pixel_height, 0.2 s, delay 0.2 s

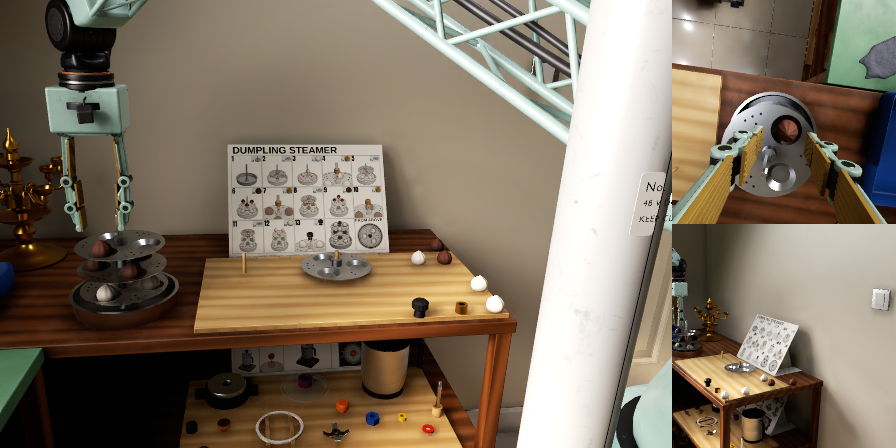R -431 334 986, -1 100 0, -99 -1 -15, 60. Camera 546, 1 32 95, 100 -3 0

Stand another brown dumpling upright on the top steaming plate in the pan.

R138185266500489500500
